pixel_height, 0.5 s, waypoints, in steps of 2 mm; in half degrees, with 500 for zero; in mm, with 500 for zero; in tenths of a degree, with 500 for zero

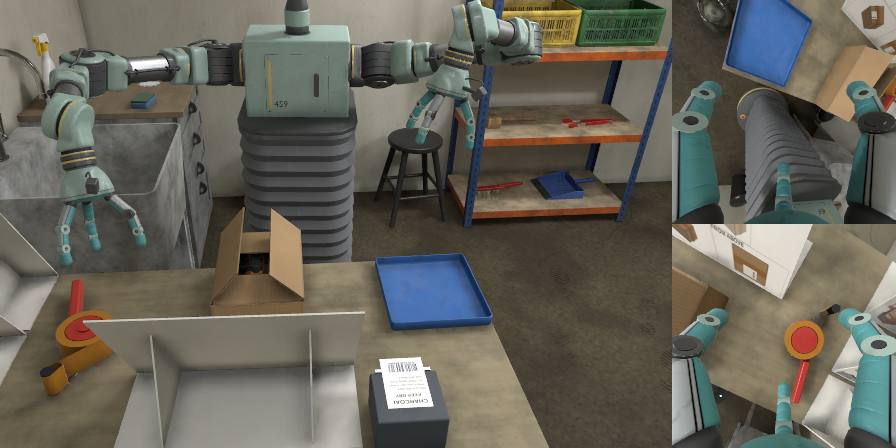R -438 614 905, 19 90 -38, -98 17 -9, 133, tips 0 -75 146, 64 37 147, -64 37 147. L 213 502 1175, -25 95 -18, -47 -28 -84, 142, tips 0 82 146, 71 -41 146, -71 -41 146. Base. Camera 1695, 0 53 85, 100 0 0

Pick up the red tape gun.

R095250537501500499501t500501500i500500500m500500500 L428135597501500499500t500499500i500500500m500500500 B502498500
